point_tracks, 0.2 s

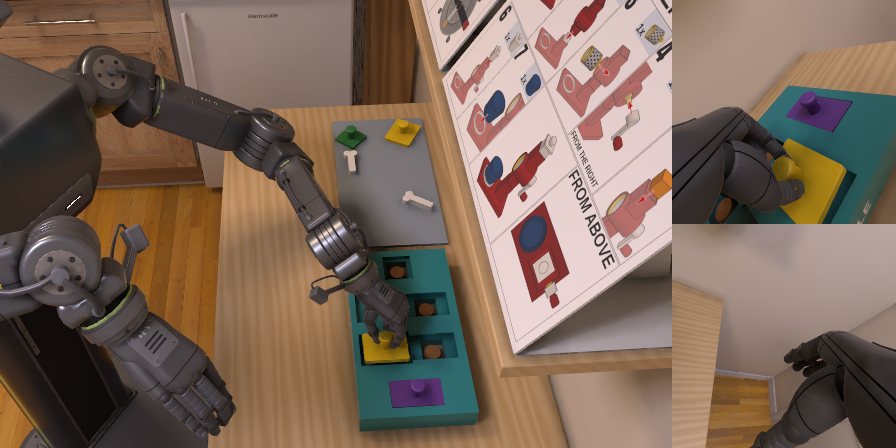R -157 175 748, 0 65 76, 87 37 -32, 81, tips 13 -10 103, 18 89 104, 3 90 105, -11 90 102, -24 88 86. L 83 196 1185, 2 78 62, -92 -23 32, 6, tips 13 -26 104, 13 -52 105, 5 -36 56, -8 -34 50, -18 -34 45. Base. Camera 1093, 0 -65 -76
0: (166.6, 326.4, 0.657)
1: (149.6, 367.4, 0.764)
2: (226.1, 409.7, 0.732)
3: (0.013, -0.010, 0.103)
4: (0.018, 0.089, 0.104)
5: (0.003, 0.090, 0.105)
6: (-0.011, 0.090, 0.102)
7: (-0.024, 0.088, 0.086)
10: (386.5, 287.8, 1.110)
11: (377.3, 337.4, 1.189)
12: (391.9, 341.9, 1.181)
13: (0.013, -0.026, 0.104)
14: (0.013, -0.052, 0.105)
15: (0.005, -0.036, 0.056)
16: (-0.008, -0.034, 0.050)
17: (-0.018, -0.034, 0.045)
base: (0.000, 0.000, 0.000)

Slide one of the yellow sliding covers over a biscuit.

0: (166.5, 326.4, 0.657)
1: (149.5, 367.3, 0.764)
2: (226.0, 409.6, 0.732)
10: (387.1, 293.5, 1.111)
11: (378.7, 340.3, 1.193)
12: (389.9, 343.9, 1.187)
13: (0.014, -0.031, 0.102)
14: (0.013, -0.048, 0.104)
16: (-0.008, -0.034, 0.051)
